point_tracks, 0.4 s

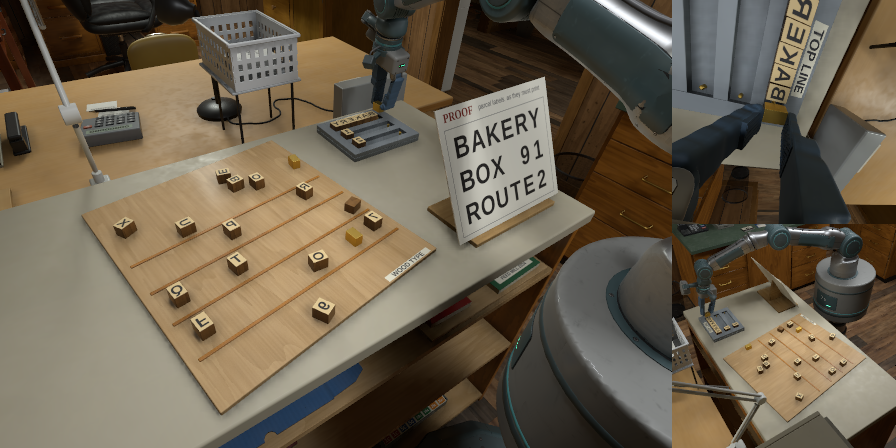R 112 -328 1069, -7 63 77, -55 -67 50, 27. Base. Camera 514, 3 -75 -66
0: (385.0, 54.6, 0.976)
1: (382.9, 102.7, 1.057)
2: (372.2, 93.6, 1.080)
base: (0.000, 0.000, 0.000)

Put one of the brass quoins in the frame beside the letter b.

0: (385.5, 59.3, 0.979)
1: (381.5, 105.4, 1.065)
2: (372.8, 97.4, 1.083)
